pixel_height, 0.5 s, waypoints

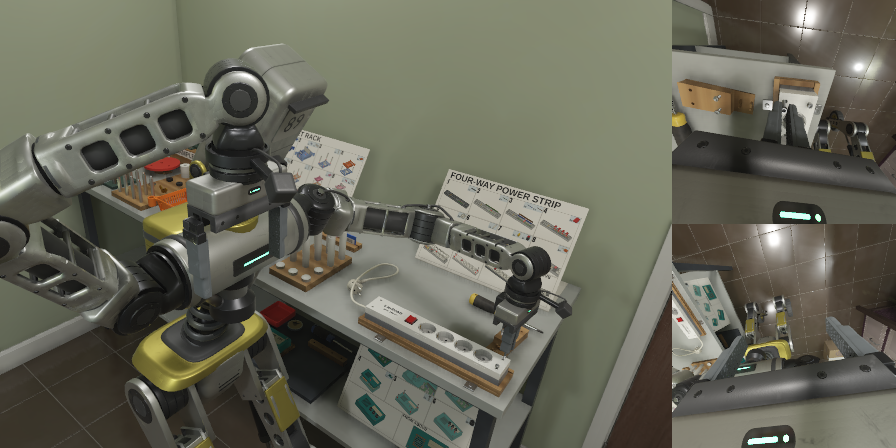R -97 322 515, 0 100 0, -61 0 -79, 110. L 414 701 845, 0 100 0, -71 0 -70, 8. Base. Camera 793, 2 45 89, 100 -5 0

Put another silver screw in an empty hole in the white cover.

R242265471 L505344093499500500492 B500500500
